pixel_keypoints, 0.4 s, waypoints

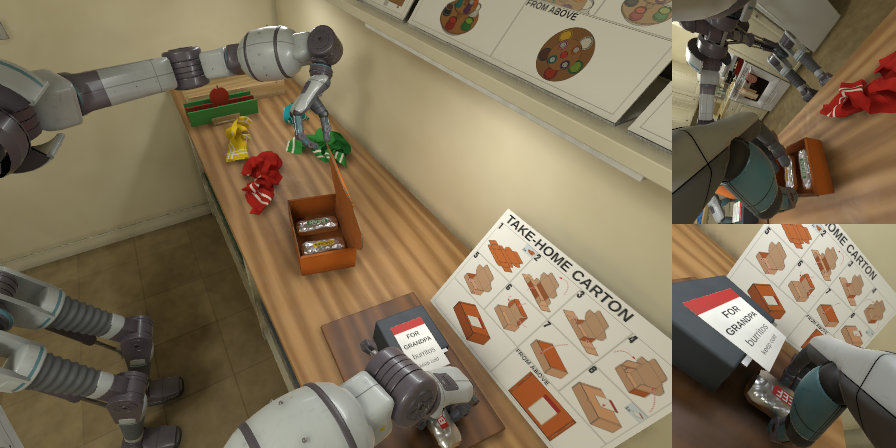R 197 371 712, 3 80 60, 92 -26 29, 47, tips 22 22 154, 30 90 155, 6 90 155. L -50 -245 1058, 35 85 39, 77 -50 40, 32, tips 21 -32 153, 30 -84 154, 6 -85 155. Base. Camera 1659, 2 -71 -70

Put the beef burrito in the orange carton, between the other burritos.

R609731491589789495611773488t500514498i500492498m500496499 L466313500490367502474379498t500499500m500500500 B500500500
